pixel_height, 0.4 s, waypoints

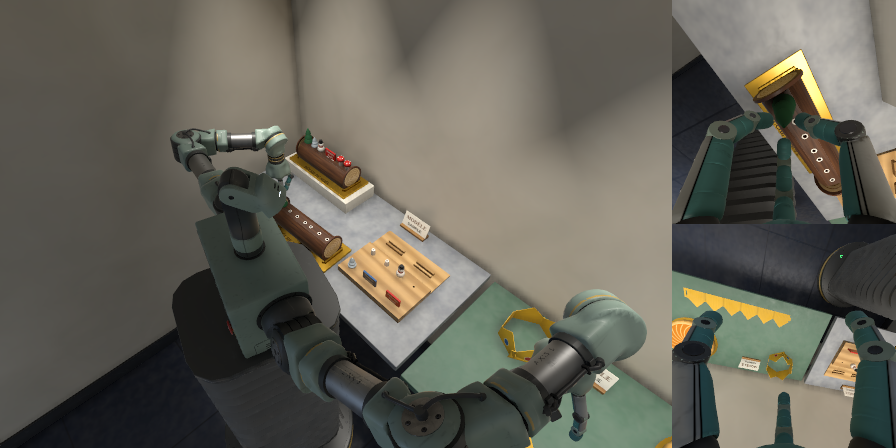R 359 725 266, 0 100 0, -45 0 89, 142, tips 0 -82 147, 71 41 147, -71 41 147. L -220 1024 1132, 0 100 0, 71 0 70, 30, tips 0 23 146, 20 -11 146, -20 -11 146. Base. Camera 1193, -1 73 68, 100 1 0

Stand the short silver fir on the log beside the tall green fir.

R538388468500500500500 L306204192499495500506t500502500i503498500m497498500 B500500500
